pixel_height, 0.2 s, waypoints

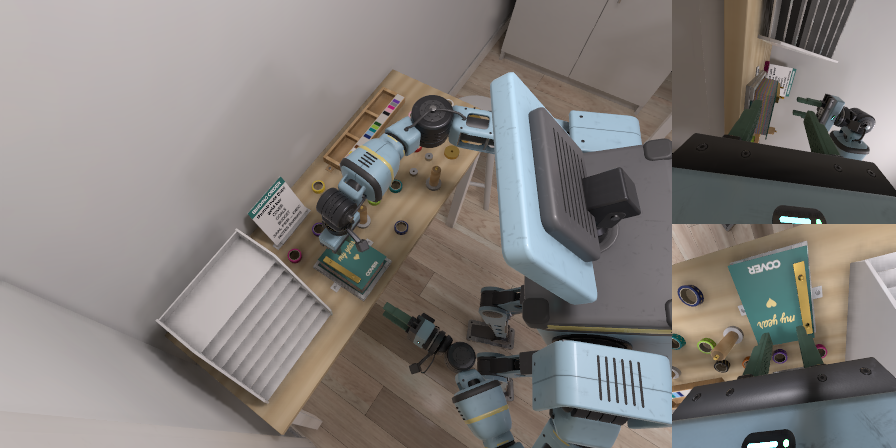R -76 1087 481, -1 100 0, -59 0 -81, 35. L 39 1154 315, -81 -1 58, 0 -100 -2, 60. Base. Camera 1224, -8 89 45, 100 9 0

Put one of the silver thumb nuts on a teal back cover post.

R354227134500500499500 L387310070 B500500500
